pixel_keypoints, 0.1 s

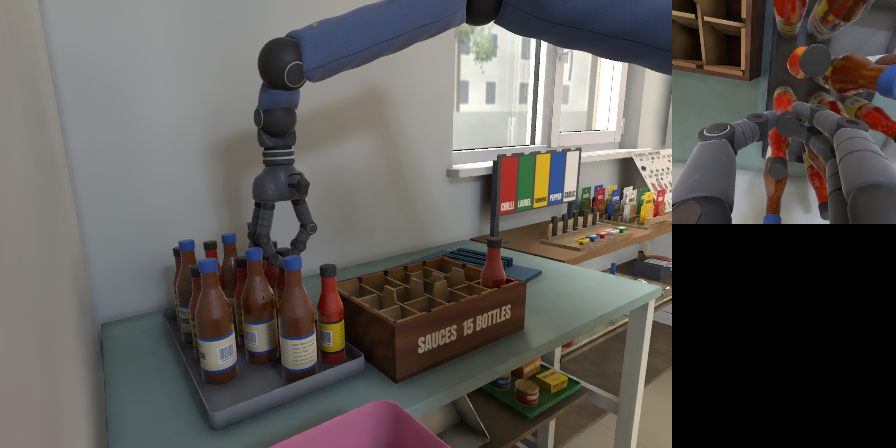R -99 62 793, 4 98 21, -81 16 -57, 13, tips 0 -17 175, 15 19 177, -15 19 177. Base. Camera 387, -4 -98 -21

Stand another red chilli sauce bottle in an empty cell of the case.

R444435494452524490444527499t500523489i500481493m500481493 B500500500
